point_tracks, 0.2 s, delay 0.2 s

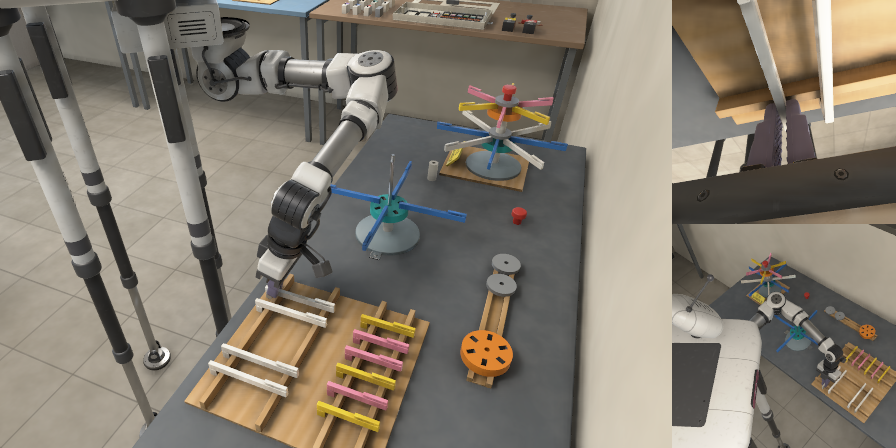R -119 125 979, -23 70 67, -39 57 -73, 7. Base. Camera 1538, -1 -79 -61
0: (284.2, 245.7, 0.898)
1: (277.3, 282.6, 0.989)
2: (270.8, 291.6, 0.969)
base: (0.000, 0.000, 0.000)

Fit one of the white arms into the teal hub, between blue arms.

0: (288.5, 225.3, 0.880)
1: (279.8, 266.2, 0.967)
2: (275.2, 272.9, 0.953)
